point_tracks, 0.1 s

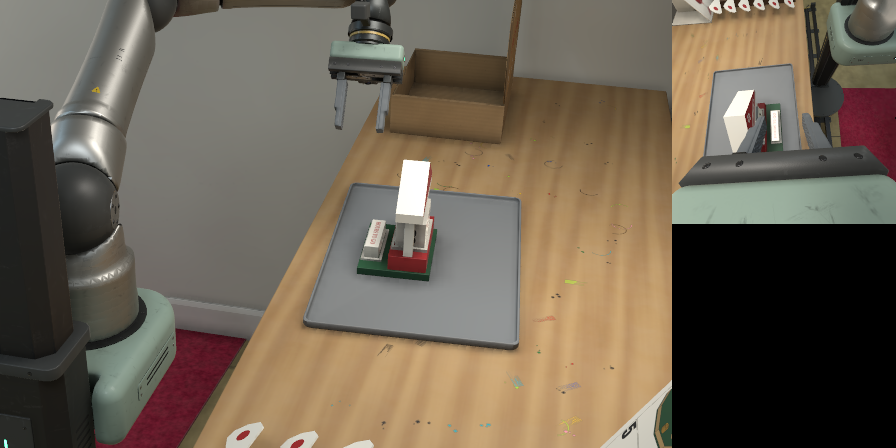R 36 -154 1575, -12 97 -20, -99 -9 14, 52. Base. Camera 805, 2 -88 -47
0: (367.7, 47.1, 1.599)
1: (382.2, 123.1, 1.570)
2: (335.5, 119.4, 1.580)
base: (0.000, 0.000, 0.000)

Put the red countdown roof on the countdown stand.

0: (354.6, 46.0, 1.601)
1: (381.3, 123.3, 1.570)
2: (308.8, 116.9, 1.585)
